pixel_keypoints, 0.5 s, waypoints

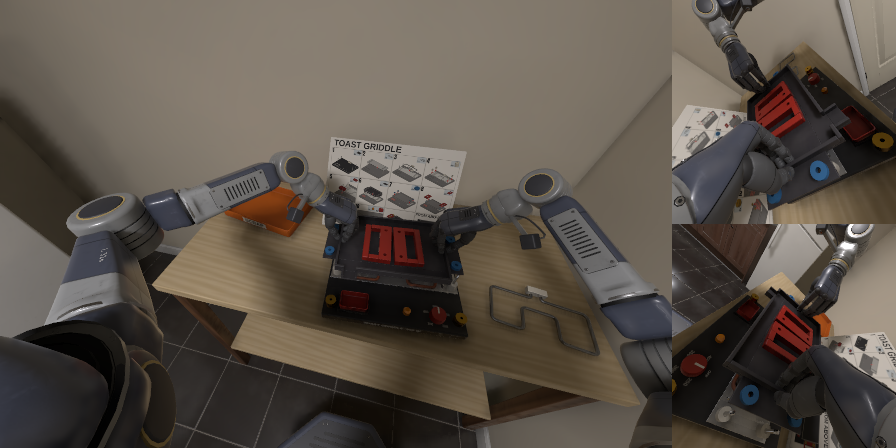R 279 63 615, 1 65 76, -97 -17 17, 1, tips 14 38 124, 20 53 126, 4 55 126, -12 57 122, -28 49 109. L 14 33 644, 1 65 76, -100 -5 5, 1, tips 15 -38 124, 22 -54 126, 5 -56 126, -13 -57 122, -27 -50 109. Base. Camera 627, 0 -70 -71

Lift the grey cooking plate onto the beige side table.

R535479517533527516528526514t503520492i500486494m501492496r500497499 L420464510429511508434512509t502480492i497513494m500507497r500502499l500500500 B500500500
